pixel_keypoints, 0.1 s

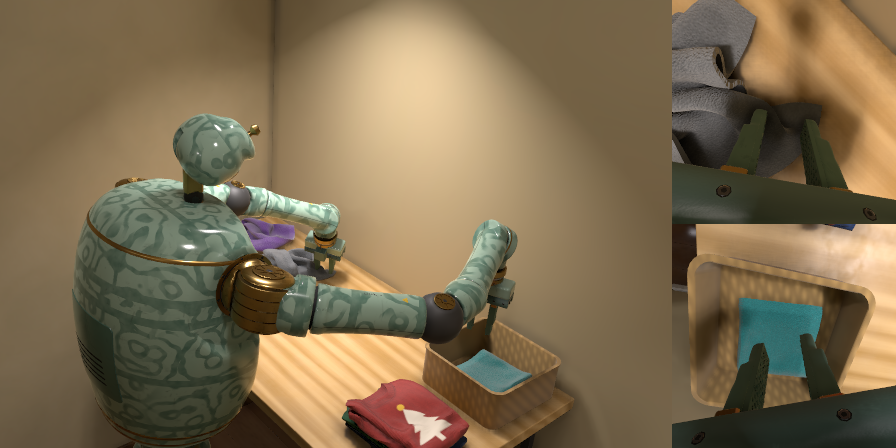R 318 225 1575, -7 91 42, -88 -25 40, 30. L -35 129 2130, -3 69 72, 93 28 -23, 32. Base. Camera 1041, 6 -91 -42

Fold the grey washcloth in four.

R650579500 L488522500496567500479559500 B500500500
